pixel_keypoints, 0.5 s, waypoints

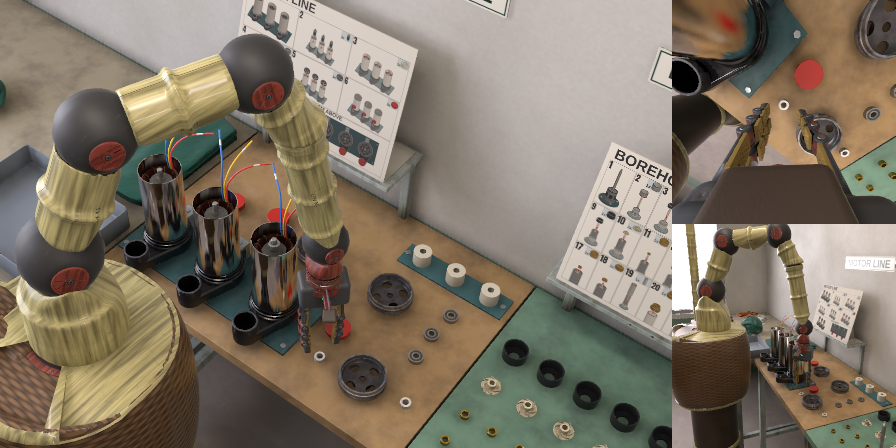R -29 216 1862, -4 68 73, 98 -10 15, 44. Base. Camera 1594, 4 -68 -73

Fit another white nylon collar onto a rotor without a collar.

R484634524467691523498685523
